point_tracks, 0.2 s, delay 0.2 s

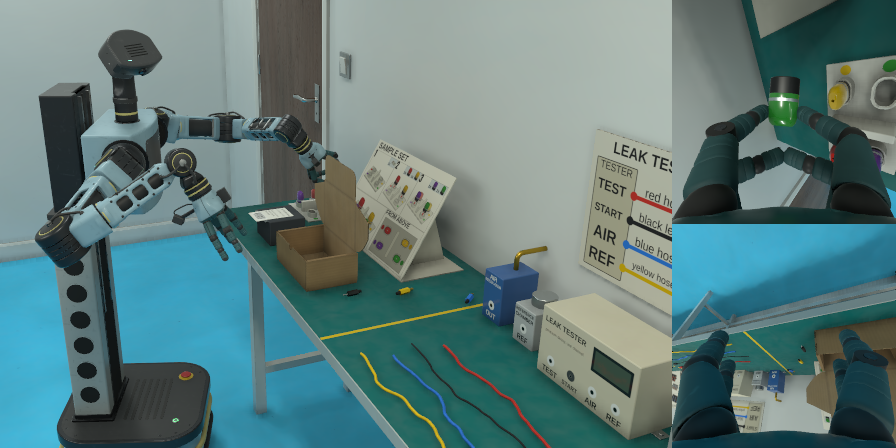R -238 44 1725, 51 82 25, -3 -28 96, 112, tips 19 -66 131, 19 66 131, -19 66 131, -19 -66 131. L -12 -151 2354, 61 62 50, -75 65 12, 26, tips 19 20 130, 19 -23 135, -19 -7 108, -19 7 108. Base. Camera 831, 1 -93 -36
0: (204.0, 198.8, 1.694)
1: (229.7, 250.6, 1.661)
2: (235.4, 233.6, 1.788)
3: (0.019, -0.066, 0.131)
4: (0.019, 0.066, 0.131)
5: (-0.019, 0.066, 0.131)
6: (-0.019, -0.066, 0.131)
10: (307.5, 150.2, 2.293)
11: (325.7, 180.1, 2.356)
12: (336.7, 170.6, 2.351)
13: (0.019, 0.020, 0.130)
14: (0.019, -0.023, 0.135)
15: (-0.019, -0.007, 0.108)
16: (-0.019, 0.007, 0.108)
base: (0.000, 0.000, 0.000)

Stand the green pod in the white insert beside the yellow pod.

0: (204.1, 198.9, 1.694)
1: (229.7, 250.7, 1.661)
2: (235.4, 233.6, 1.788)
10: (291.3, 155.2, 2.270)
11: (315.8, 177.6, 2.342)
12: (322.6, 174.3, 2.321)
13: (0.019, 0.012, 0.127)
14: (0.019, -0.010, 0.132)
15: (-0.019, -0.005, 0.107)
16: (-0.019, 0.005, 0.107)
